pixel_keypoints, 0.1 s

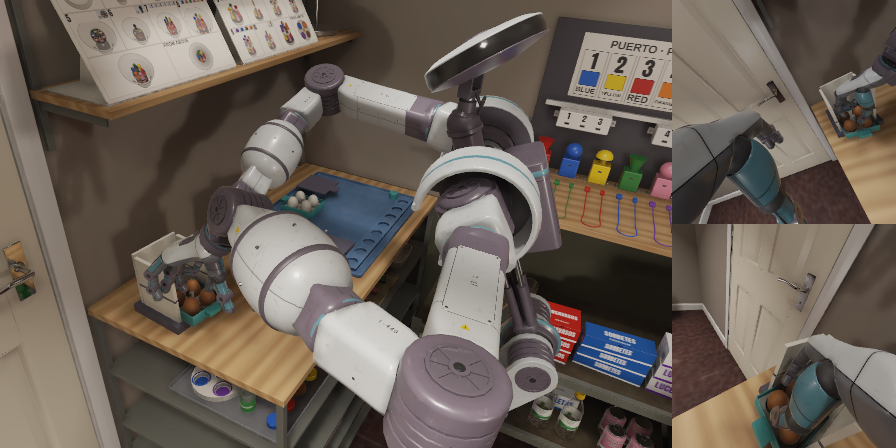R -360 159 1283, -6 95 31, -99 -2 -12, 23, tips 22 28 153, 22 88 155, 9 54 92. L -274 141 966, -6 86 51, 96 20 -22, 119, tips 22 14 152, 30 -130 154, 6 -130 154. Base. Camera 931, 5 -86 -51

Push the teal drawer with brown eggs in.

R365527486376592489356591491t500500500i499500500m500500500 L354529500 B500500500
